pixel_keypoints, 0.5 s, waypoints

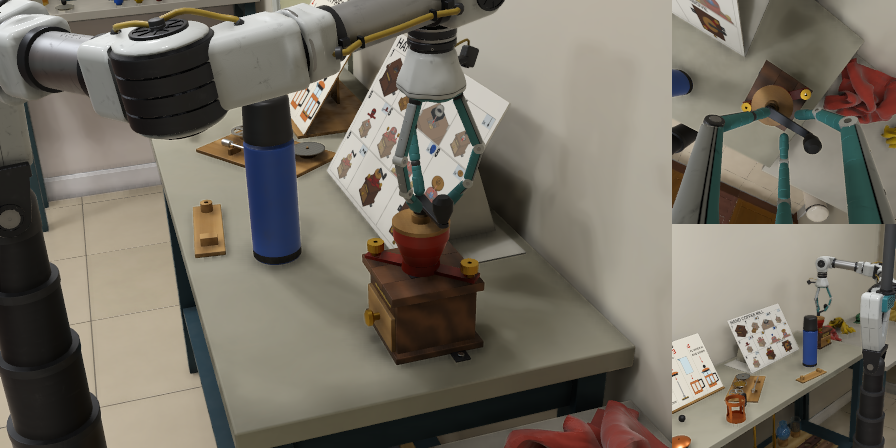R 123 -37 1161, 3 88 48, 32 44 -84, 42, tips 0 -31 202, 22 13 200, -22 13 200. Base. Camera 733, -4 -89 -46

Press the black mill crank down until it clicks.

R573216474565343472582364474t500505498i500500500m500500500 B501500500
